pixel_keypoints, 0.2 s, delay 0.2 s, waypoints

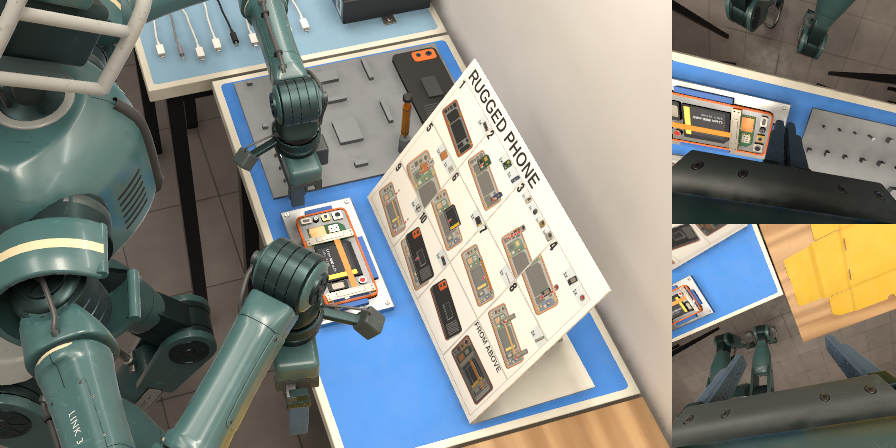R -51 178 1257, -2 61 79, 14 79 -60, 110. L -61 -44 1680, -3 61 79, -30 -76 57, 3. Base. Camera 1360, 2 -61 -79

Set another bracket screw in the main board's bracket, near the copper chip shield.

R454645500 L472431477470501478473515479 B500500500
